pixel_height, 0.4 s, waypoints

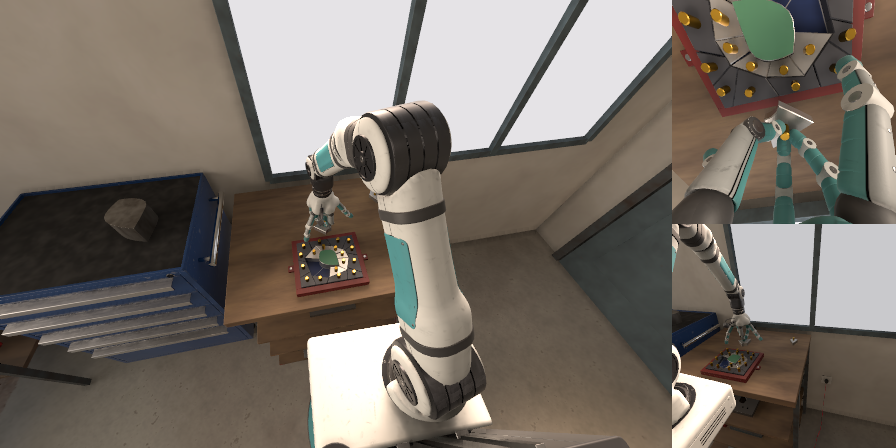R -41 703 561, 0 100 0, -56 0 83, 6, tips 0 -11 147, 90 -29 145, 7 10 147, -6 9 147, -95 -30 143. Base. Camera 804, 0 79 62, 100 0 0

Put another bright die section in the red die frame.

R317236102499425500494t500517489i500500500m490486490r509488491l495499496 B500500500
